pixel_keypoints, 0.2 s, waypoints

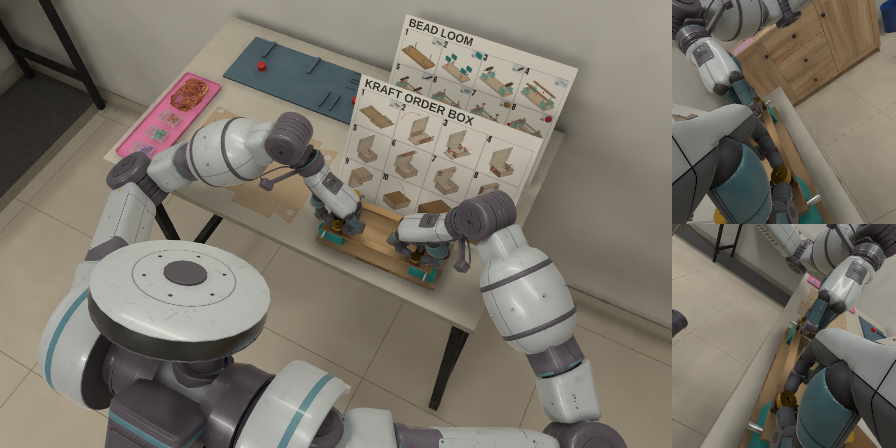R 176 74 1343, 5 54 84, -87 -39 30, 7, tips 24 39 133, 26 78 134, 9 54 83. L 6 4 1397, 5 52 85, -87 -40 29, 7, tips 24 -40 133, 26 -79 135, 9 -54 82. Base. Camera 2068, -5 -53 -85

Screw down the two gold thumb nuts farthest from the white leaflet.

R584508499583555499577545500t501506498i501495499m500500497 L500457499499497499505506499t501495498i501504498m500500498 B500500500
